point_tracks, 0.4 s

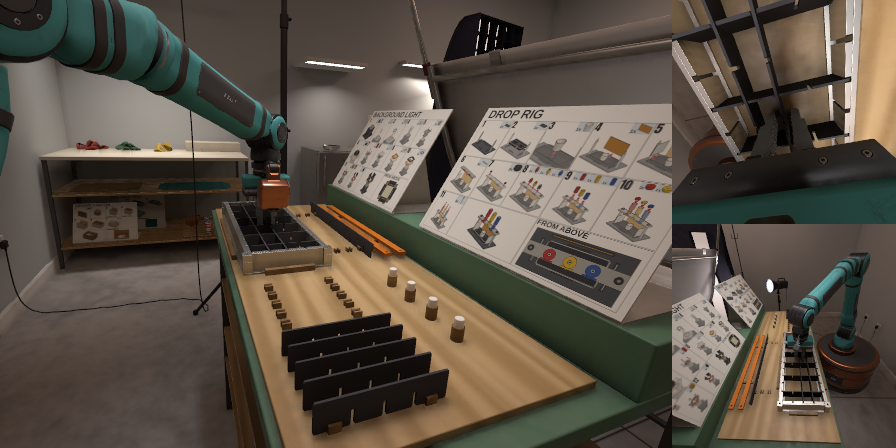R -177 -4 903, -5 96 27, 93 -6 37, 20. Camera 299, 5 -96 -27
0: (265.0, 174.3, 0.871)
1: (257.3, 221.9, 0.896)
2: (273.2, 221.0, 0.910)

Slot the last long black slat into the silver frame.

0: (288.0, 157.0, 0.880)
1: (279.8, 204.5, 0.906)
2: (295.1, 203.9, 0.920)
